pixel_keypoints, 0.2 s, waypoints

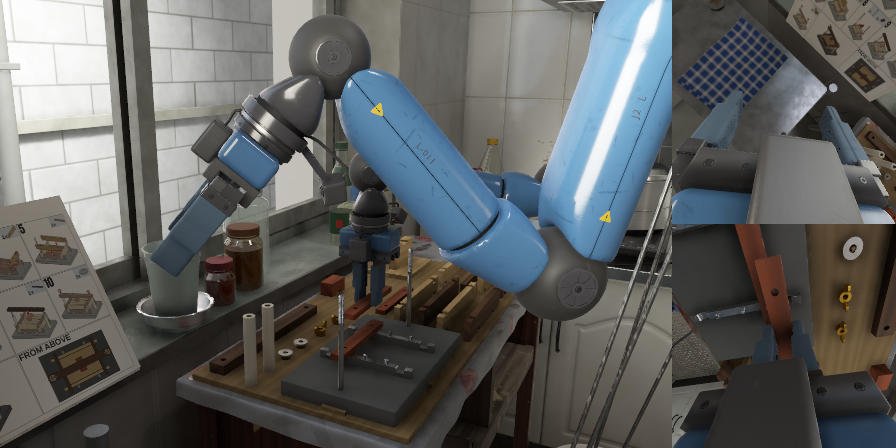R 57 128 1089, -1 97 25, -88 -12 46, 21. L -150 16 591, -65 75 12, -11 -24 96, 94. Base. Camera 496, 1 -97 -24

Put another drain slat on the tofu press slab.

R539520454543624459532621451 L422380500 B500500500
